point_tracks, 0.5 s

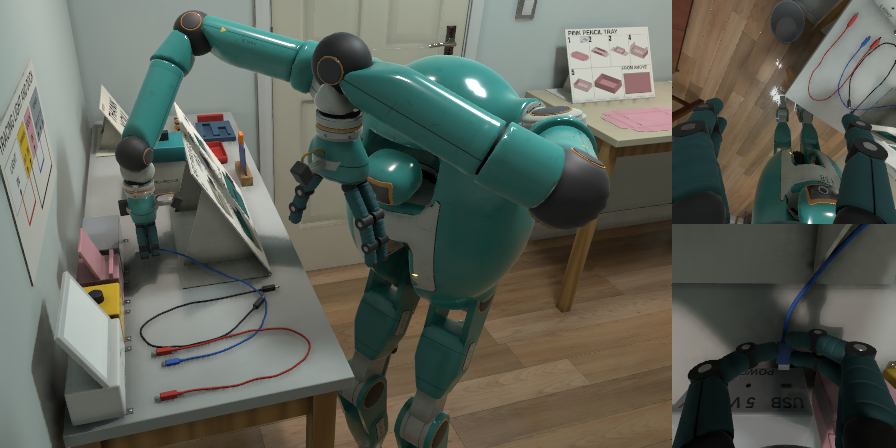R -413 61 1300, -3 86 51, 36 48 -80, 8, tips 0 -14 129, 12 9 130, -12 13 131. L -2 12 816, -4 86 50, -75 -36 55, 126, tips 0 75 145, 12 -74 147, -12 -74 147. Base. Camera 757, 4 -86 -51
0: (140.9, 202.9, 1.240)
1: (147.6, 247.3, 1.311)
2: (148.9, 253.9, 1.289)
3: (0.000, -0.014, 0.129)
4: (0.012, 0.009, 0.130)
5: (-0.012, 0.013, 0.131)
10: (336.9, 152.0, 0.755)
11: (295.6, 213.5, 0.856)
12: (375.0, 252.1, 0.775)
13: (0.000, 0.075, 0.145)
14: (0.012, -0.074, 0.147)
15: (-0.012, -0.074, 0.147)
base: (0.000, 0.000, 0.000)

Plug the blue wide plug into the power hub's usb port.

0: (140.0, 203.9, 1.240)
1: (146.8, 249.2, 1.309)
2: (147.7, 253.9, 1.293)
3: (0.000, -0.001, 0.121)
4: (0.012, 0.000, 0.125)
5: (-0.012, 0.001, 0.124)
10: (337.1, 151.9, 0.755)
11: (295.8, 213.4, 0.856)
12: (375.2, 252.1, 0.775)
